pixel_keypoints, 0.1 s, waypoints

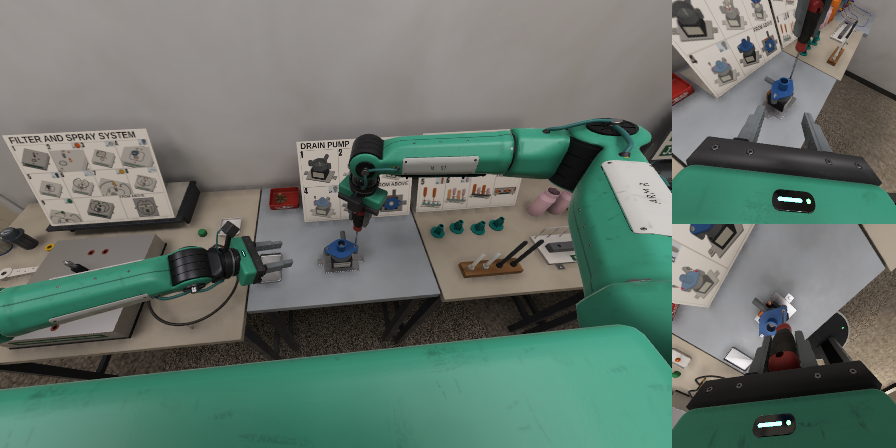R 63 -14 668, -1 59 81, 84 44 -32, 33. L -140 78 632, 74 -6 67, 53 67 -52, 55. Base. Head -5 53. Camera 1622, 0 -60 -80

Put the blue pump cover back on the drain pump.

R525445505521487500522495507 L399553499452559500440528500 B500500500 E499499
